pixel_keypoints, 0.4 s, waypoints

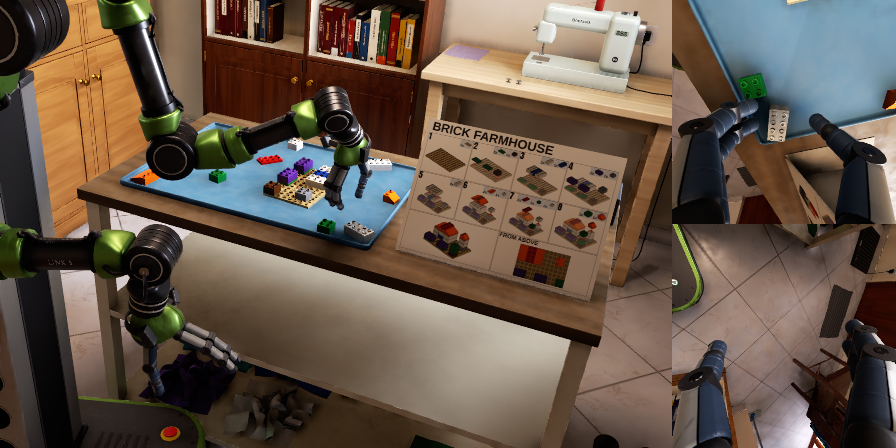R -238 251 1190, 45 80 39, 89 -36 -29, 126, tips 0 -75 146, 12 74 147, -12 74 147. L 27 -61 1615, -7 87 49, 69 -32 66, 56, tips 0 37 146, 12 -36 147, -12 -35 146. Base. Camera 817, 7 -87 -49

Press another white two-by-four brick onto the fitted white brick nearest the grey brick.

R318643500i500500500m500500500 L526412486533477485511492488t500499499i500500500m500499500 B500500500
